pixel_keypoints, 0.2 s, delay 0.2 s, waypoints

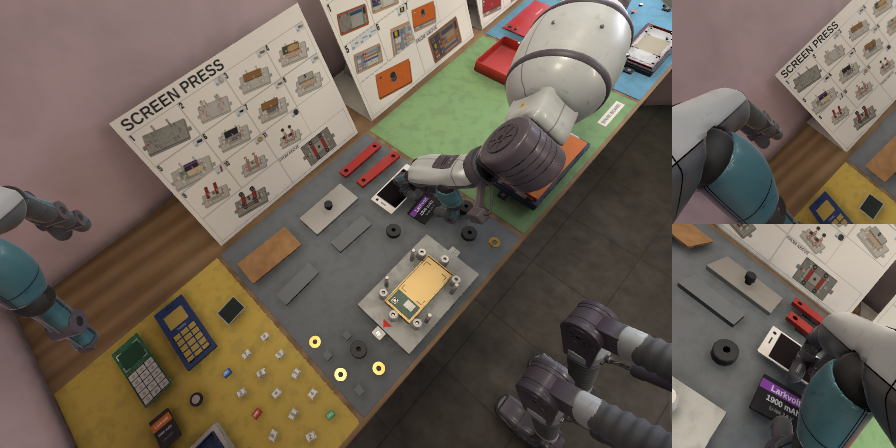R 187 -38 722, 11 48 87, -75 -53 39, 27, tips 25 26 133, 25 91 135, 9 54 93. L -280 55 371, 10 47 88, 43 77 -47, 119, tips 21 14 152, 30 -130 154, 6 -130 154. Camera 648, -10 -47 -88

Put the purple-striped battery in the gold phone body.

R597423508597481510581466506t500502500i500499500m499500499 L131495500t500500500i500500500m500500500
